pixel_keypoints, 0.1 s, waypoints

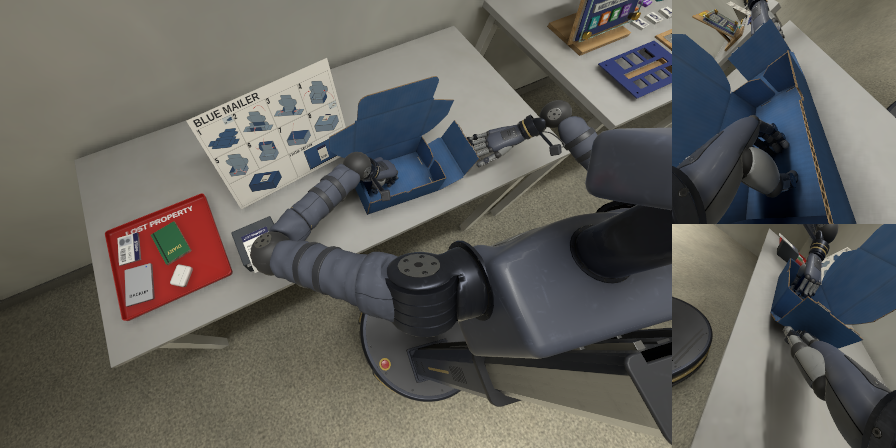R 494 -209 1009, -6 39 92, -99 7 -10, 28, tips 56 104 74, 26 143 98, 3 150 105, -18 144 98, -40 123 85. L 149 -119 982, 0 38 92, -82 53 -22, 36, tips 15 -22 124, 21 -72 125, 4 -73 125, -13 -74 121, -27 -76 109. Base. Camera 880, -1 -38 -92

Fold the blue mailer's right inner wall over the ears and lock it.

R665366488653400489636402489t500500500i501501499m501504496r500500500l501499501 L550414505537452503553437505t500501500i500501500m500500500l500500500 B500500500
